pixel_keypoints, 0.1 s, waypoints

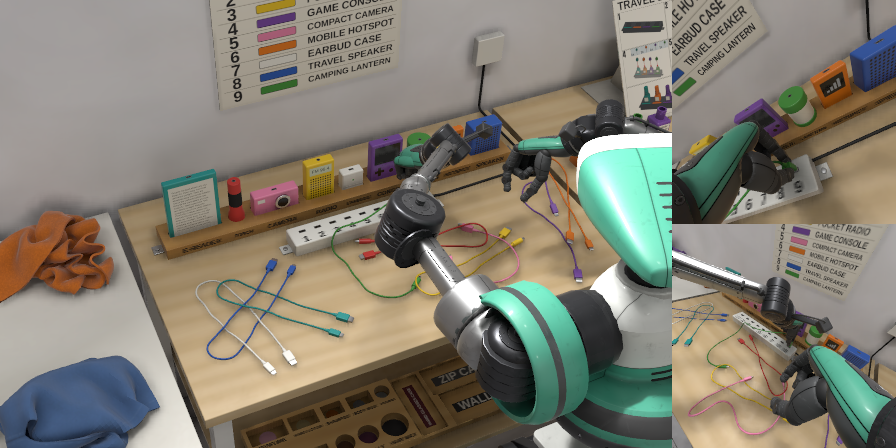R 347 -64 1783, -31 87 40, -69 -49 54, 13, tips 15 27 125, 15 67 125, 6 43 74, -10 40 66, -22 39 59. L 178 -82 1967, 3 70 71, 53 59 -60, 0, tips 14 -36 125, 16 -54 126, 6 -45 63, -10 -43 56, -22 -42 51. Base. Camera 1324, 1 -74 -67

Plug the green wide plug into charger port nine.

R703363501t500499500i500501501m500500500r500500500l500500500 L584381502585449502580441502t505470487i506530485m500500500r500501501l500500500 B500500500
